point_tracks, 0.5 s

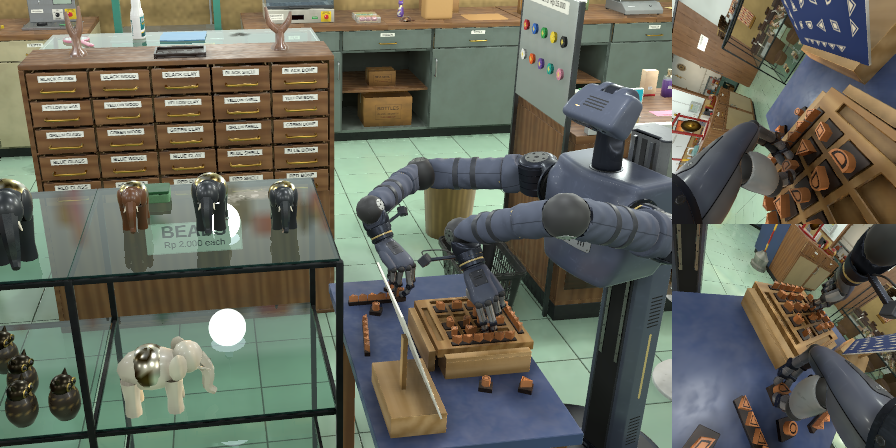R 168 169 2046, 0 91 41, 66 31 -69, 9, tips 15 34 124, 24 57 126, 6 58 125, -10 40 61, -21 40 55. L 351 234 1835, 31 85 42, -13 -40 91, 12, tips 15 -33 124, 24 -60 125, 6 -60 125, -10 -43 56, -22 -42 51. Camera 1828, 0 -91 -41
0: (401.4, 246.4, 1.998)
1: (395.8, 286.2, 2.056)
2: (403.8, 290.2, 2.036)
3: (0.015, 0.034, 0.124)
4: (0.024, 0.057, 0.126)
5: (0.006, 0.058, 0.125)
6: (-0.010, 0.040, 0.061)
7: (-0.021, 0.040, 0.055)
10: (473.8, 281.1, 1.785)
11: (484.1, 320.1, 1.850)
12: (488.3, 327.2, 1.821)
13: (0.015, -0.033, 0.124)
14: (0.024, -0.060, 0.125)
15: (0.006, -0.060, 0.125)
16: (-0.010, -0.043, 0.056)
17: (-0.022, -0.042, 0.051)

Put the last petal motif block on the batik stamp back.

0: (412.5, 232.4, 1.954)
1: (409.1, 273.8, 2.011)
2: (412.5, 277.2, 1.994)
3: (0.017, 0.044, 0.121)
4: (0.023, 0.051, 0.124)
5: (0.006, 0.054, 0.123)
6: (-0.010, 0.042, 0.056)
7: (-0.021, 0.041, 0.052)
10: (482.8, 272.6, 1.759)
11: (492.3, 313.3, 1.822)
12: (495.3, 321.8, 1.787)
13: (0.015, -0.030, 0.124)
14: (0.024, -0.063, 0.125)
15: (0.006, -0.063, 0.125)
16: (-0.010, -0.041, 0.061)
17: (-0.022, -0.040, 0.056)
